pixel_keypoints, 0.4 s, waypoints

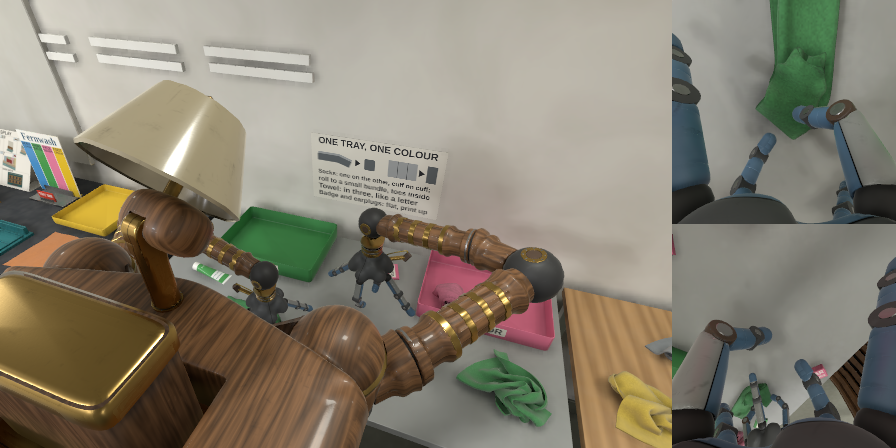R 103 223 1225, 1 80 60, -58 49 -65, 52, tips 0 -36 179, 144 0 160, 0 36 179, -144 0 159. L -228 336 1326, -8 67 74, -36 -71 60, 40, tips 0 30 179, 143 0 160, 0 -30 179, -146 0 158. Base. Camera 1908, -1 -80 -60

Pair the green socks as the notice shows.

R534563500539593502525616497t500500500i503500497m500501500r497500498 L431627514431644511434663516i504500496m500500500r500500500 B500500500
